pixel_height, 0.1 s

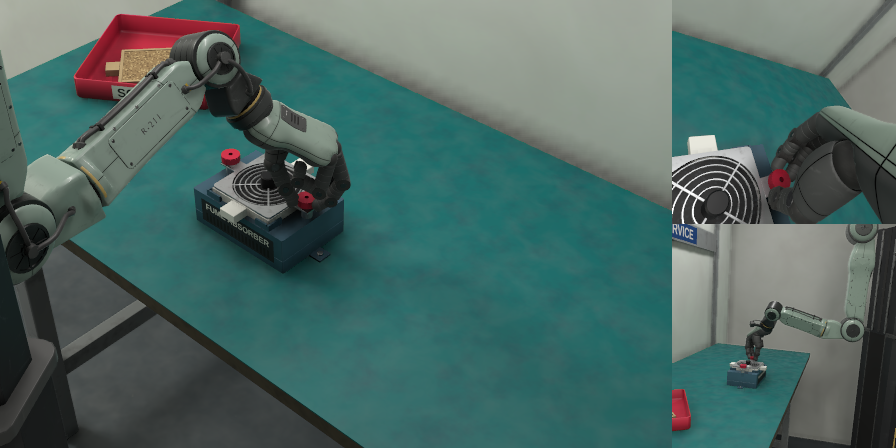R -35 894 1160, 0 100 1, 100 0 2, 17, tips 19 39 148, 31 75 149, 9 75 149, -13 51 68. Base. Camera 992, 1 63 78, 100 -1 0

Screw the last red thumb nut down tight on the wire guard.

R305193099499533500485t505533486i497484494m499483493r500500500 B500500500
